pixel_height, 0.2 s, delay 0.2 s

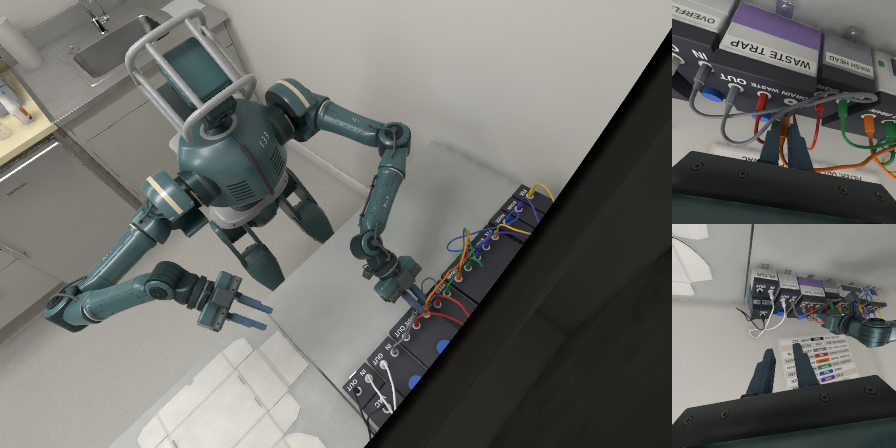R -291 718 256, 79 58 -22, 27 -1 96, 25. L 49 881 318, 57 65 -51, 67 0 74, 11. Base. Camera 1039, -16 82 54, 98 19 0

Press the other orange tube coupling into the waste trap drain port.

R262317321 L423306146501500500489
